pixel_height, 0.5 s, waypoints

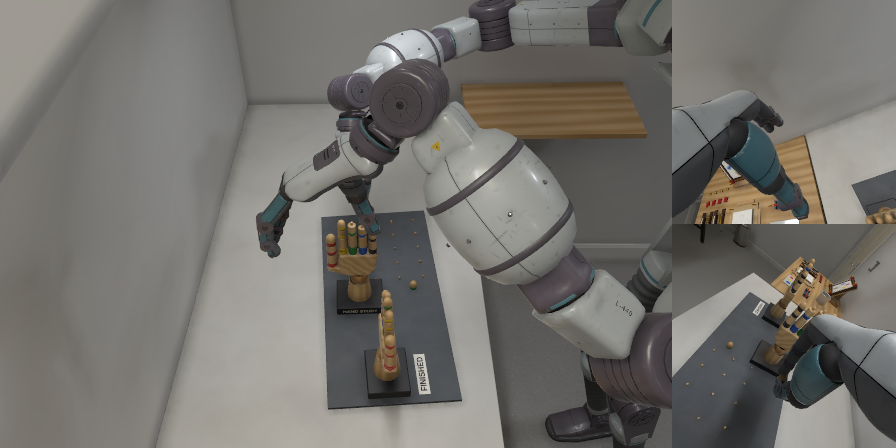R 4 1017 1129, -2 100 0, -3 0 -100, 2, tips 21 41 153, 25 72 155, 9 55 79. L -53 647 655, 0 100 0, 99 0 13, 119, tips 22 14 152, 30 -130 154, 6 -130 154. Base. Camera 1215, -4 69 72, 100 5 0

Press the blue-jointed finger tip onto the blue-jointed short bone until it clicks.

R359199285499499499498t502512497i502487496m500500500 L322231567 B500500500
